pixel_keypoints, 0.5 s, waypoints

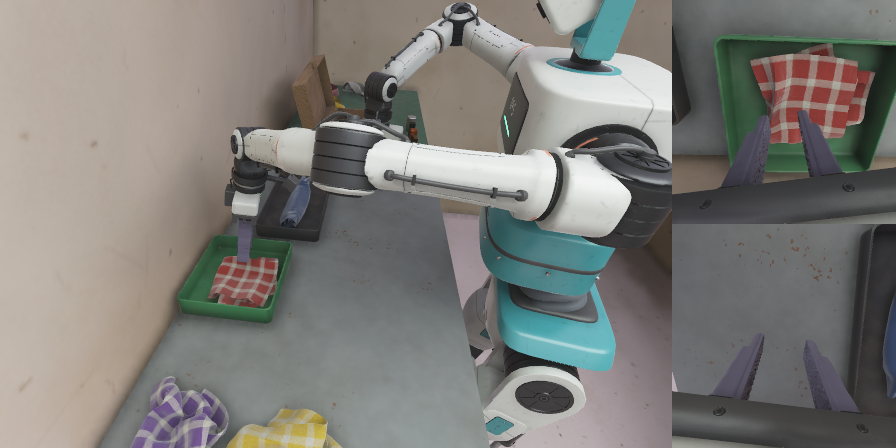R 94 -111 1036, -4 81 58, -96 -20 22, 50. L -205 59 850, -19 81 56, 7 58 -81, 35. Base. Camera 624, 4 -81 -58

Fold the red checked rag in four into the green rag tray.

L402485458404564470391537458 B500500500
